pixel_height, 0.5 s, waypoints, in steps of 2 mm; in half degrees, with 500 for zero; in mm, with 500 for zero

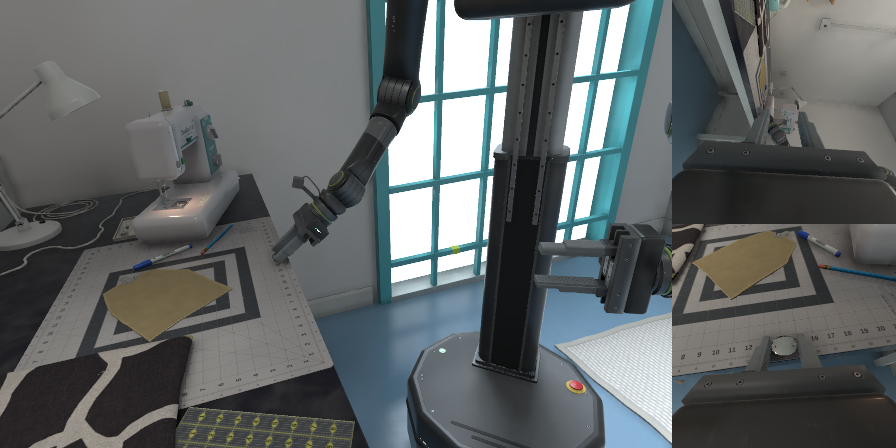R -160 428 826, -77 61 -18, -22 0 97, 37. L 266 300 489, -97 0 22, 0 -100 0, 40. Camera 1193, -3 41 91, 100 7 0

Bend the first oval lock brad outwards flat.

R278252382500500500525 L546265446
